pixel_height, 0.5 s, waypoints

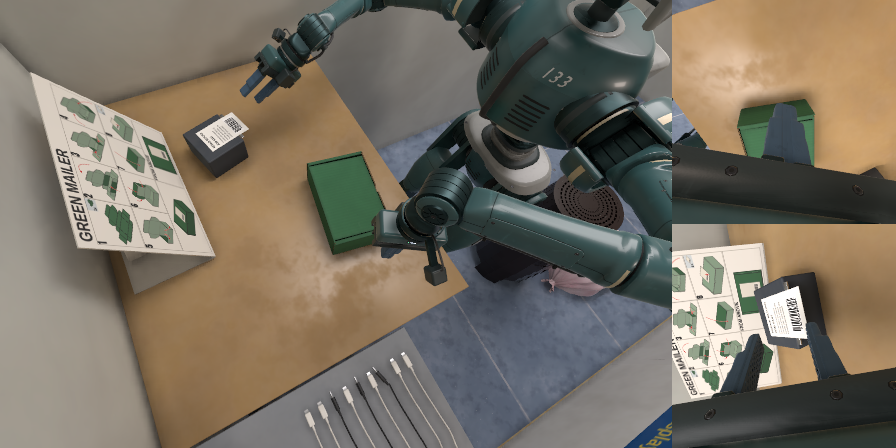R -167 618 629, -72 61 -32, 47 78 41, 44. L 138 564 198, -14 99 -2, -99 -14 2, 0. Base. Camera 766, 7 91 41, 100 -7 0

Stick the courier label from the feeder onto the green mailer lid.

R247092148503502504500 L394282229501512485500
